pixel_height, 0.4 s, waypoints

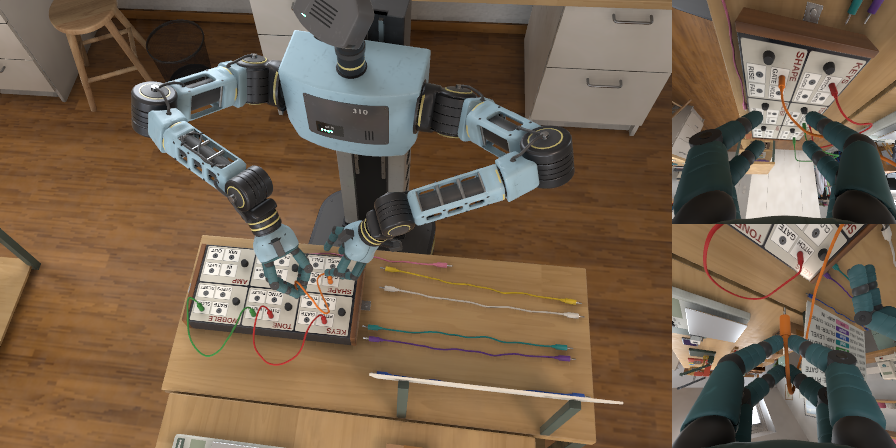R -165 1121 479, 31 74 -59, 89 -1 46, 1, tips 19 -7 131, 19 11 131, -19 6 130, -19 -5 130. L -92 1213 579, -56 83 -3, 4 -1 -100, 44, tips 18 30 131, 19 -30 131, -19 -30 131, -19 29 131. Base. Camera 1383, -7 87 48, 100 8 0

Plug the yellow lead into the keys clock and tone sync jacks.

R300303175500500500499t500509496i500486494m500489494r500511494 L356244247500503495501t500500500i500500500m500500500r500500500
